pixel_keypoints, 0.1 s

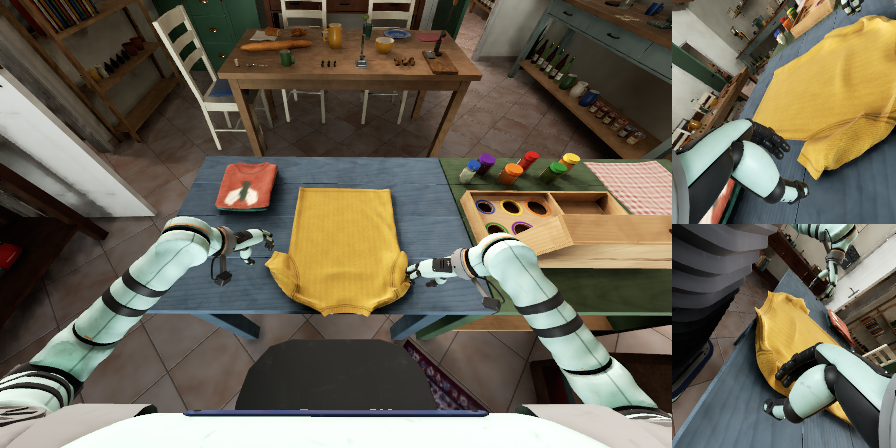R 218 148 573, -1 56 83, -96 -23 15, 26, tips 13 20 105, 18 59 105, 4 59 105. L -196 78 581, -1 57 82, -64 63 -44, 42, tips 12 -12 105, 18 -67 106, 3 -66 105. Base. Head 0 50. Camera 1395, 1 -57 -82

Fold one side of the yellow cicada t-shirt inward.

R600549507593584506572576505t500499500i500500500m500500500 L419477535422532525441505532t500500500i500500500m500499500 B500500500 E500500
